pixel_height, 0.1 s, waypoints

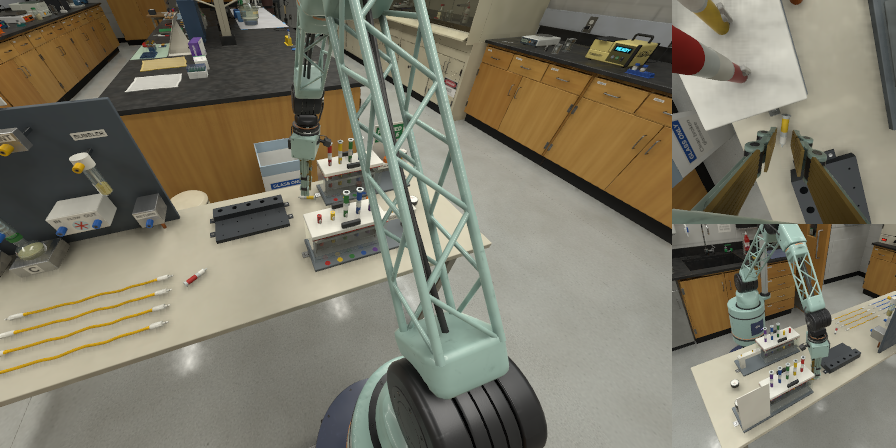R -120 623 821, -9 100 0, -11 -1 -99, 29. Base. Camera 682, 0 71 70, 100 0 0

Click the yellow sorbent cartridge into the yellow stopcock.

R305187056501500499500 B500500500
